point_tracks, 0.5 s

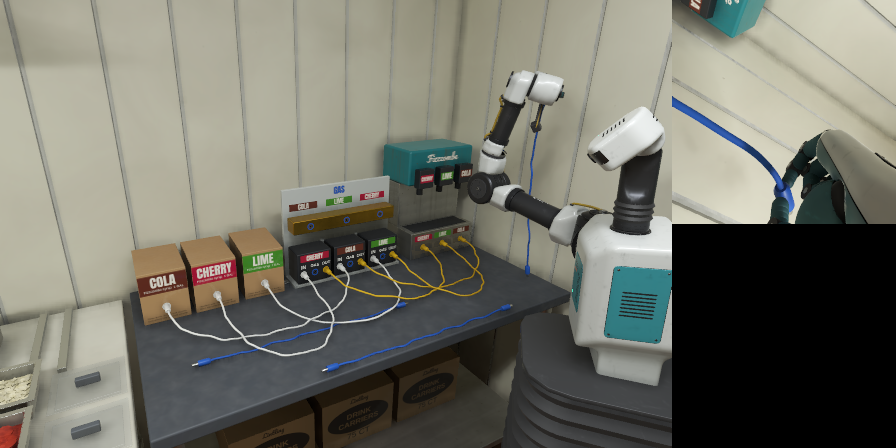R 667 -400 1309, 86 -11 49, -50 -37 78, 4, tips 19 33 106, 18 59 109, 6 45 63, -10 43 56, -22 42 51. Base. Camera 753, 0 -94 -35
0: (528.1, 90.4, 1.250)
1: (556.9, 92.4, 1.299)
2: (549.8, 91.4, 1.318)
3: (0.019, 0.033, 0.106)
4: (0.018, 0.059, 0.109)
5: (0.006, 0.045, 0.063)
6: (-0.010, 0.043, 0.056)
7: (-0.022, 0.042, 0.051)
base: (0.000, 0.000, 0.000)

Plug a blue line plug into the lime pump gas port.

0: (528.2, 90.4, 1.250)
1: (556.3, 92.3, 1.301)
2: (550.4, 91.5, 1.316)
3: (0.020, 0.051, 0.096)
4: (0.022, 0.042, 0.098)
5: (0.006, 0.044, 0.064)
6: (-0.011, 0.043, 0.056)
7: (-0.021, 0.041, 0.052)
